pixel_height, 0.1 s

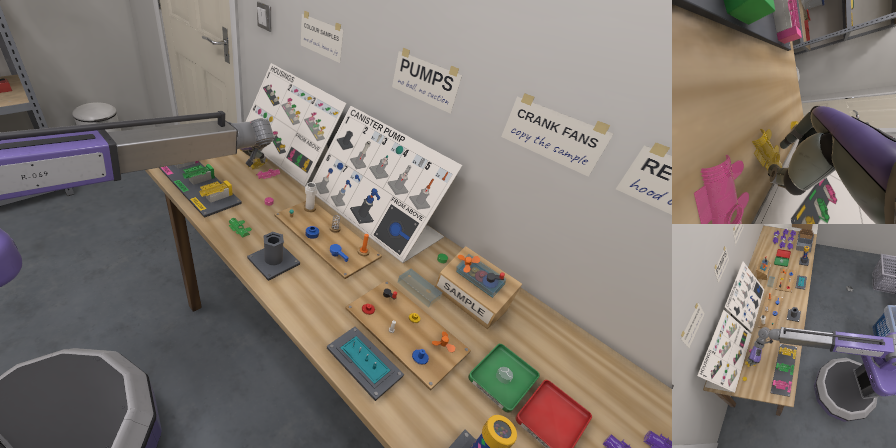R -210 719 1224, 31 82 48, -84 0 54, 12, tips 15 26 122, 15 69 123, 6 36 87, -9 31 78, -19 32 71. Base. Camera 745, 6 63 78, 100 -10 0

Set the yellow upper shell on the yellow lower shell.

R257158019500500500499t500500500i500499500m500500501r500500499l500500501 B500500500
